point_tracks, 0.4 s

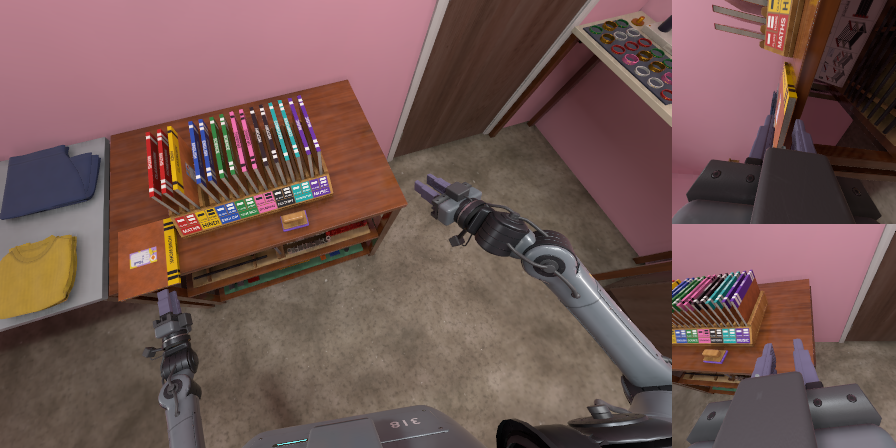R 224 -101 611, -44 -58 69, 87 -46 18, 28. L -517 219 747, -44 -81 38, 3 41 91, 28. Base. Camera 789, 0 -36 -93
0: (462.8, 208.4, 0.528)
1: (416.6, 187.0, 0.607)
2: (431.9, 178.8, 0.615)
10: (174.1, 333.0, 0.701)
11: (171.6, 295.6, 0.769)
12: (161.4, 293.3, 0.725)
base: (0.000, 0.000, 0.000)

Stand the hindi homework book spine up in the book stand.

0: (462.6, 208.2, 0.528)
1: (416.5, 186.7, 0.607)
2: (431.8, 178.5, 0.615)
10: (176.3, 320.6, 0.727)
11: (172.2, 284.7, 0.788)
12: (162.4, 282.8, 0.743)
